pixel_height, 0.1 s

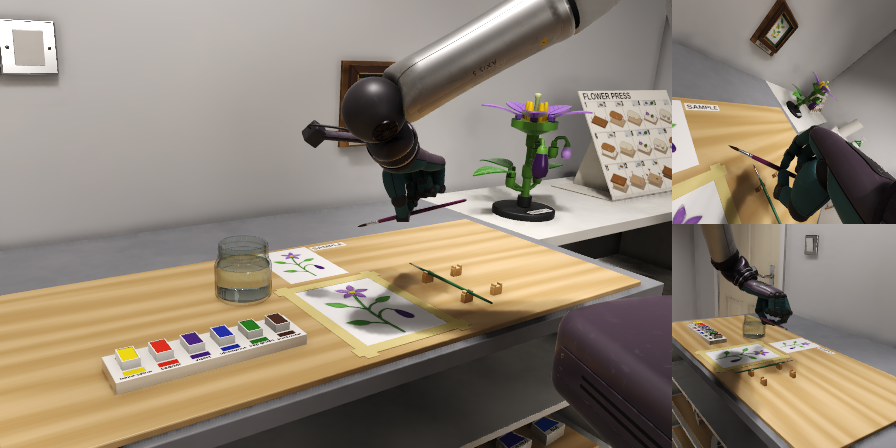R 121 244 872, 22 96 19, 37 -26 89, 0, tips 17 37 106, 19 53 109, 7 44 65, -10 42 58, -21 40 53. Base. Camera 359, 1 28 96, 100 -4 0

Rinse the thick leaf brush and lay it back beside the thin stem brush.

R426223104501517513501t500503499i501496498m500500501r500500500l501500500 B500500500
